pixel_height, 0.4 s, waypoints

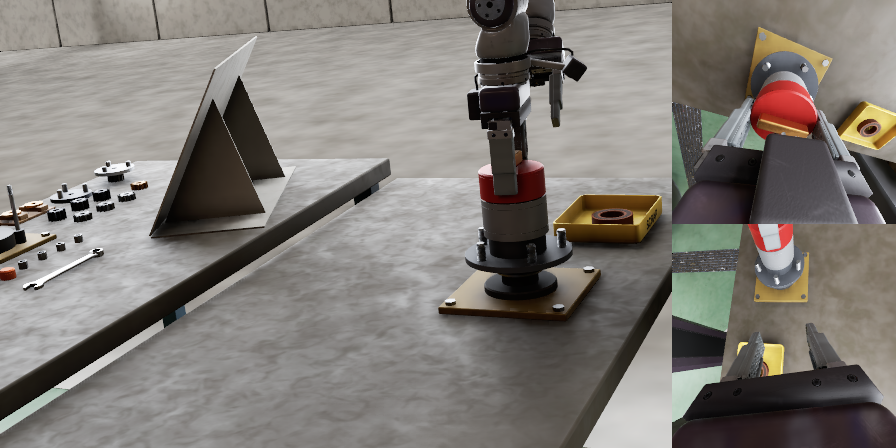R 249 330 1631, -17 77 -62, -96 0 26, 60. L 184 357 1406, 0 100 0, 31 0 95, 83. Base. Camera 520, -3 27 96, 99 12 0

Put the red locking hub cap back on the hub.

R530117190500500500500 L512181154500500500489 B500500500
